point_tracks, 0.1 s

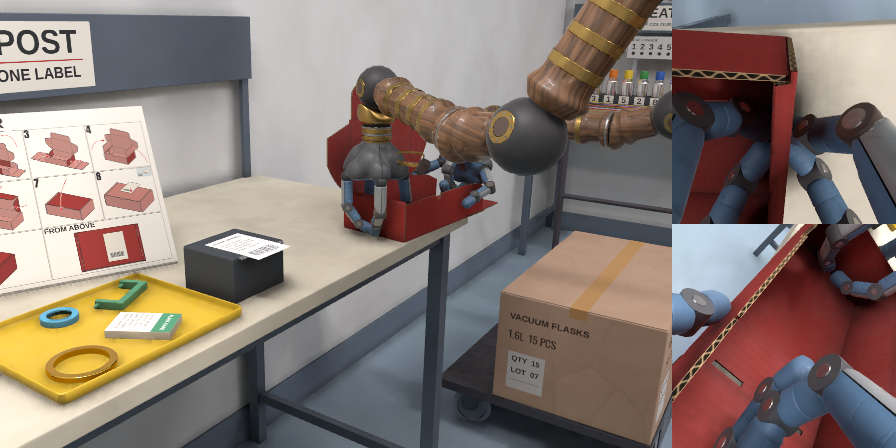R 233 -61 1489, -55 67 -50, -79 -22 57, 152, tips 0 -66 174, -25 0 112, -1 106 178, 17 0 147. L 77 9 1349, -1 96 29, 13 29 -95, 11, tips 0 10 174, 20 -2 170, 3 -20 171, -9 1 172. Base. Camera 1264, 0 -96 -29
0: (463.3, 162.5, 1.549)
1: (474.1, 203.6, 1.439)
2: (406.4, 188.7, 1.538)
3: (0.000, -0.066, 0.174)
4: (-0.025, 0.000, 0.112)
5: (-0.001, 0.106, 0.178)
6: (0.017, 0.000, 0.147)
10: (374.5, 169.5, 1.315)
11: (374.3, 229.6, 1.335)
12: (371.5, 225.2, 1.364)
13: (0.000, 0.010, 0.174)
14: (0.020, -0.002, 0.170)
15: (0.003, -0.020, 0.171)
16: (-0.009, 0.001, 0.172)
base: (0.000, 0.000, 0.000)

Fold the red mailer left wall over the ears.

0: (462.2, 163.0, 1.547)
1: (470.3, 203.7, 1.442)
2: (408.1, 189.9, 1.531)
3: (0.000, -0.057, 0.173)
4: (-0.026, 0.000, 0.113)
5: (0.001, 0.097, 0.181)
6: (0.020, 0.000, 0.142)
10: (375.4, 173.5, 1.320)
11: (375.0, 232.5, 1.345)
12: (373.2, 229.6, 1.364)
13: (0.000, -0.003, 0.166)
14: (0.009, -0.001, 0.164)
15: (0.001, -0.008, 0.164)
16: (0.009, 0.000, 0.160)
